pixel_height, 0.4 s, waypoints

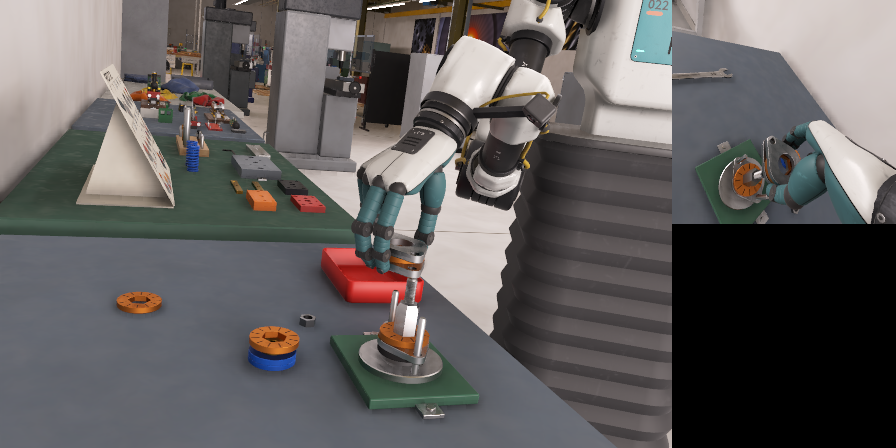R 90 193 654, 0 100 1, -73 0 -69, 51, tips 16 13 125, 24 79 125, 6 79 125, -10 42 56, -22 41 51. Base. Camera 333, 3 25 97, 99 -11 0

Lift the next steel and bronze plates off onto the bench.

R313247136500500500486t502529494i499485497m500485496r500500500l501499501 B500500500
